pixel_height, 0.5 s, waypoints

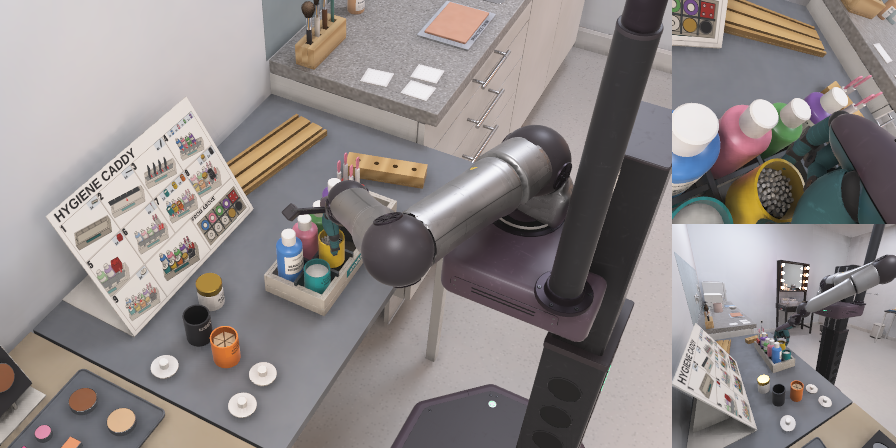R -14 1239 1193, 0 100 0, -15 0 99, 31, tips 15 15 124, 16 77 125, 7 44 63, -10 42 56, -22 41 51. Base. Camera 1357, 0 71 71, 100 0 0

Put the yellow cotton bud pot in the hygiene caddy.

R331241105500500500485t501513498i501487498m500500500r500500500l500500500 B500500500
